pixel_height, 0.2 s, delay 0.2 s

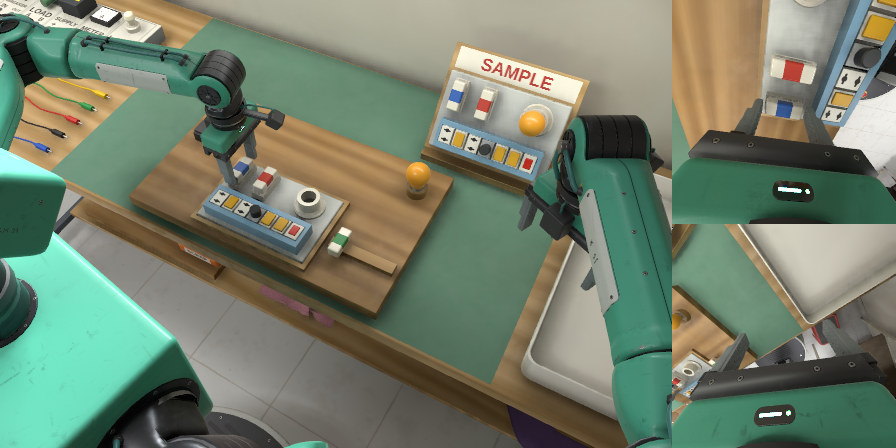R 276 723 468, 0 100 0, 56 0 -83, 110. L -216 861 763, 0 100 0, -48 0 -88, 61. Camera 942, -3 81 58, 100 4 0

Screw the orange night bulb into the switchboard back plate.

R556249219 L252149124500486500500
